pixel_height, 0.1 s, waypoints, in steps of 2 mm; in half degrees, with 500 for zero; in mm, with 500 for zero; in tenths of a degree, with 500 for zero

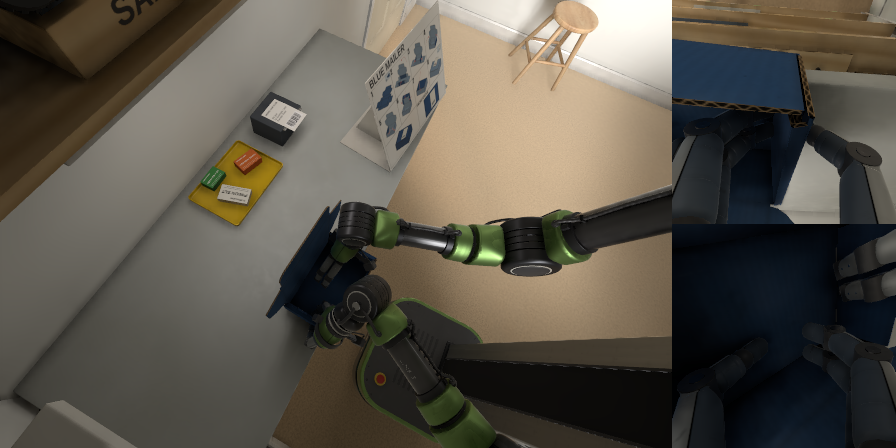R 51 786 182, -35 83 -44, -50 -56 -66, 32, tips 0 -24 145, 12 25 147, -12 25 146. L 21 792 62, -26 96 14, -48 0 -88, 12, tips 0 13 142, 12 -16 144, -12 -15 146. Base. Camera 1617, 8 92 38, 100 -9 0

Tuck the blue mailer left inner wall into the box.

R327276410500500500522t500478503i500500500m500500500 L314322412501500500488t500482492i500511496m500520493 B500500500
